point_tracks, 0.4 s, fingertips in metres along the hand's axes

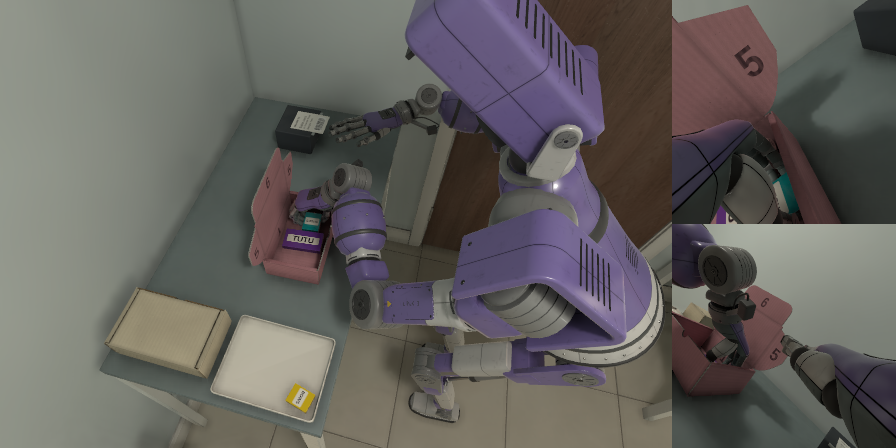R 64 -204 1145, -53 62 57, -77 -8 -63, 28, tips 55 104 74, 26 141 101, 4 153 102, -18 145 97. L -62 -19 1125, 0 57 82, 98 18 -13, 40, tips 15 -20 124, 21 -75 126, 4 -75 125, -12 -74 122. Base. Camera 1670, -1 -56 -83
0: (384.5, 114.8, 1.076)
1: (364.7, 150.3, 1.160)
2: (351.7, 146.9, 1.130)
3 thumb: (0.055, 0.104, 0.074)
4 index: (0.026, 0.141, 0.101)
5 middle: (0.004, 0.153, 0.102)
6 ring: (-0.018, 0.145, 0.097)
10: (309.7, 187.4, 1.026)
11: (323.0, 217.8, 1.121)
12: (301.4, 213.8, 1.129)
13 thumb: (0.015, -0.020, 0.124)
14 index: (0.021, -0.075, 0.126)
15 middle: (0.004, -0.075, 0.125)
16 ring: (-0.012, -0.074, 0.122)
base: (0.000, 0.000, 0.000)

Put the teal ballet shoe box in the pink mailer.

0: (384.5, 114.8, 1.076)
1: (364.7, 150.3, 1.161)
2: (351.7, 146.9, 1.130)
3 thumb: (0.056, 0.104, 0.075)
4 index: (0.026, 0.144, 0.097)
10: (309.7, 187.8, 1.027)
11: (323.9, 218.3, 1.122)
12: (300.4, 213.9, 1.130)
13 thumb: (0.014, -0.017, 0.124)
14 index: (0.021, -0.079, 0.126)
15 middle: (0.004, -0.078, 0.125)
16 ring: (-0.012, -0.077, 0.122)
